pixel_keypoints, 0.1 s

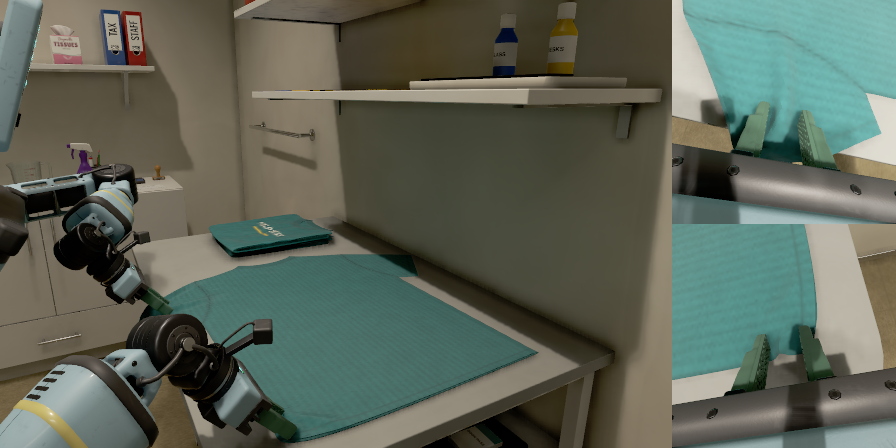R -78 273 651, 57 64 52, 50 23 -83, 32. L -368 176 1000, 57 64 52, 50 23 -83, 32. Base. Camera 1236, 0 -96 -27

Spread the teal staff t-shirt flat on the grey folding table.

R385734502436779500450809506 L284573501331629504326617498
